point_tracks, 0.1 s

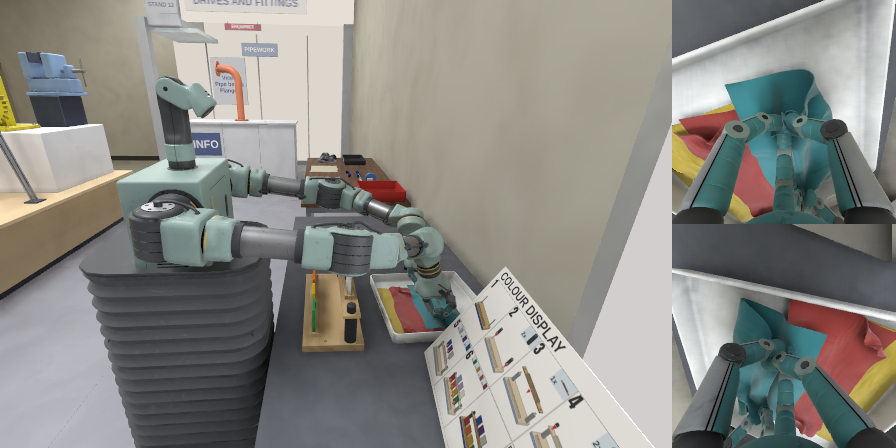R 290 263 926, 27 89 37, -93 14 33, 10, tips 0 -7 142, -19 -10 133, -8 7 142. L 292 206 1071, 28 89 36, 92 -36 17, 3, tips 0 10 146, 6 -5 144, -9 -5 144. Base. Camera 617, 1 -93 -37
0: (430.4, 280.6, 0.882)
1: (442.7, 315.3, 0.921)
2: (431.8, 315.8, 0.931)
3: (0.000, -0.007, 0.142)
4: (-0.019, -0.010, 0.133)
5: (-0.008, 0.007, 0.142)
10: (417.0, 254.5, 1.028)
11: (426.9, 284.4, 1.073)
12: (420.8, 287.1, 1.069)
13: (0.000, 0.010, 0.146)
14: (0.006, -0.005, 0.144)
15: (-0.009, -0.005, 0.144)
base: (0.000, 0.000, 0.000)

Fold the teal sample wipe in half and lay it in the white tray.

0: (429.9, 280.4, 0.882)
1: (439.6, 315.5, 0.923)
2: (432.3, 315.7, 0.929)
3: (0.000, -0.002, 0.139)
4: (-0.018, -0.011, 0.132)
5: (0.000, -0.001, 0.135)
10: (416.2, 254.2, 1.028)
11: (425.0, 284.6, 1.073)
12: (419.7, 286.8, 1.069)
13: (0.000, -0.001, 0.139)
14: (-0.005, 0.003, 0.137)
15: (0.001, 0.001, 0.137)
